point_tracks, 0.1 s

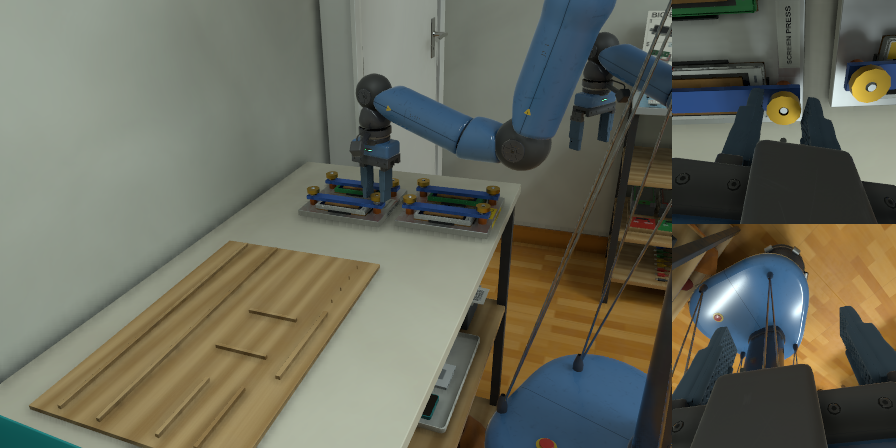R 635 -209 1453, 6 90 44, 87 -26 42, 94. L 90 -68 1281, 6 90 44, 78 24 -58, 36. Base. Camera 567, -6 -90 -44
0: (595.0, 91.8, 1.401)
1: (572.8, 144.2, 1.429)
2: (603.8, 135.0, 1.477)
10: (374.4, 140.0, 1.228)
11: (386.3, 194.7, 1.265)
12: (365.6, 189.5, 1.297)
base: (0.000, 0.000, 0.000)

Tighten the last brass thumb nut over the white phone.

0: (595.0, 91.8, 1.401)
1: (572.8, 144.3, 1.429)
2: (603.8, 135.0, 1.477)
10: (374.4, 140.0, 1.229)
11: (388.5, 192.4, 1.276)
12: (363.3, 191.9, 1.286)
